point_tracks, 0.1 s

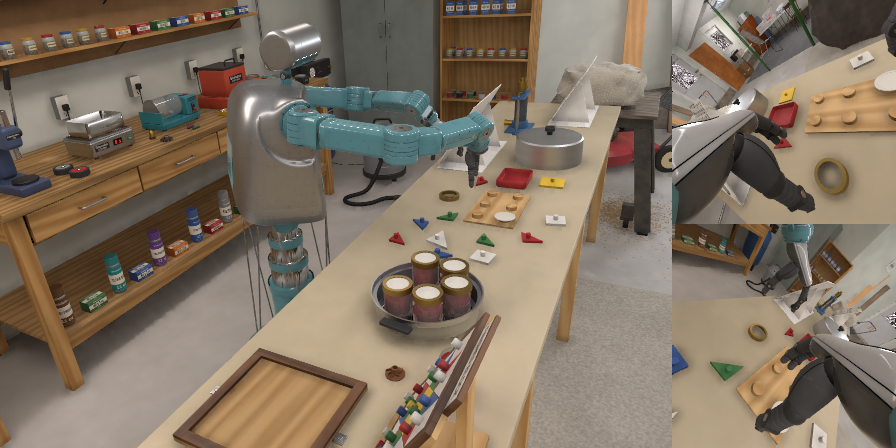R 431 -147 1697, 7 90 44, 28 -44 85, 81, tips 15 -1 124, 24 95 125, 6 95 126. L 395 -249 1918, 8 90 44, -96 19 -20, 88, tips 15 5 124, 24 -98 126, 6 -98 125. Base. Camera 818, -8 -89 -44
0: (472.7, 139.9, 1.644)
1: (470.3, 182.5, 1.654)
2: (472.2, 170.8, 1.740)
3: (0.015, -0.001, 0.124)
4: (0.024, 0.095, 0.125)
5: (0.006, 0.095, 0.126)
10: (445.9, 120.6, 1.866)
11: (431.6, 155.9, 1.907)
12: (459.4, 151.1, 1.929)
13: (0.015, 0.005, 0.124)
14: (0.024, -0.098, 0.126)
15: (0.006, -0.098, 0.125)
base: (0.000, 0.000, 0.000)

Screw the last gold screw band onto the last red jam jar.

0: (472.6, 140.1, 1.642)
1: (470.2, 182.8, 1.652)
2: (472.2, 171.0, 1.738)
5: (0.006, 0.095, 0.125)
10: (445.8, 120.6, 1.863)
11: (431.5, 155.9, 1.905)
12: (459.3, 151.1, 1.927)
base: (0.008, 0.014, 0.029)
